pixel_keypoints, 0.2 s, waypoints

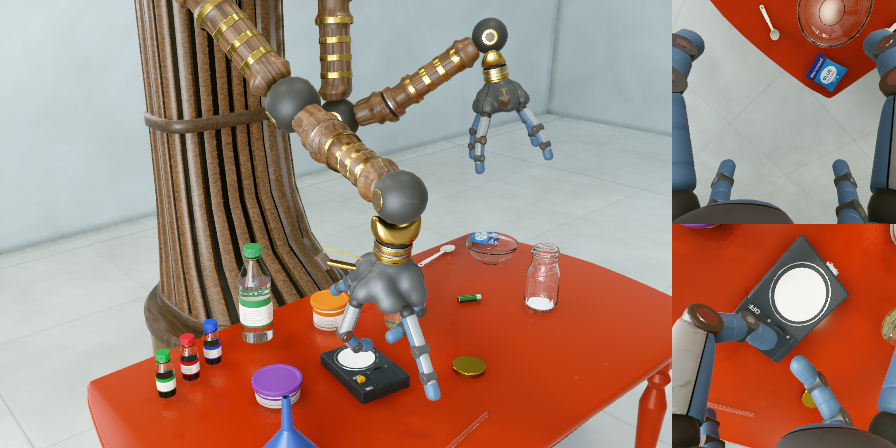R 73 204 1157, -8 86 50, 86 -20 47, 28, tips 0 -24 163, 146 0 157, 0 24 162, -146 0 157. L 419 -172 1661, 23 93 28, -75 35 -56, 195, tips 0 110 179, 110 0 179, 0 -110 179, -110 0 179. Camera 689, -2 -93 -37

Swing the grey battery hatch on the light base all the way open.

R547615511527706509552692511t500500500i500500500m500500500r500500500 L662321500
